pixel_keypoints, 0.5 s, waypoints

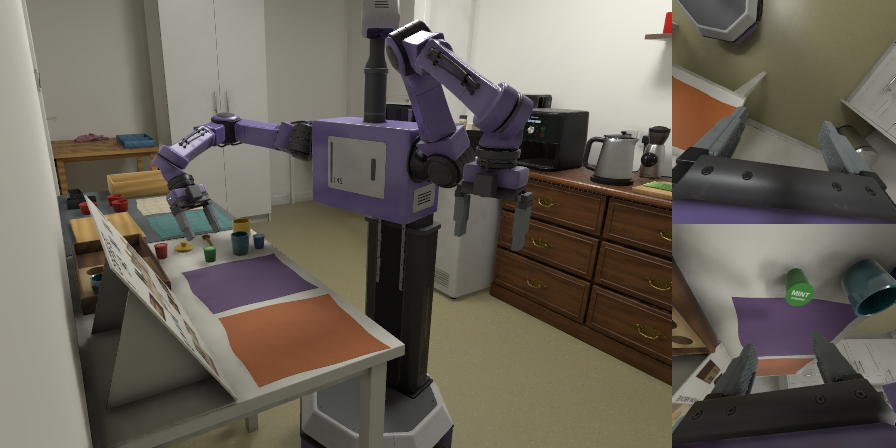R -349 19 1239, 44 89 -10, 64 -24 73, 72. L 265 19 821, -1 95 31, 75 21 -63, 94. Base. Camera 503, 1 -95 -31

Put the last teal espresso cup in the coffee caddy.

R378449557395508571410493581 L658414500 B500500500
